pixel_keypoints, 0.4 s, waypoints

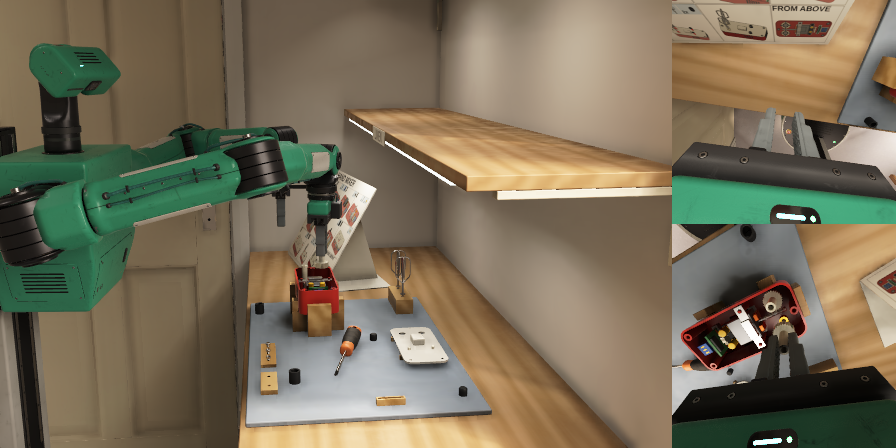R -33 59 1716, 0 97 22, 15 -22 96, 12. L -143 -9 1938, 0 98 21, 9 21 -97, 22. Base. Camera 577, -1 -98 -21

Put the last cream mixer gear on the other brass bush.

R486477502485554506486550499 L444425500 B500500500
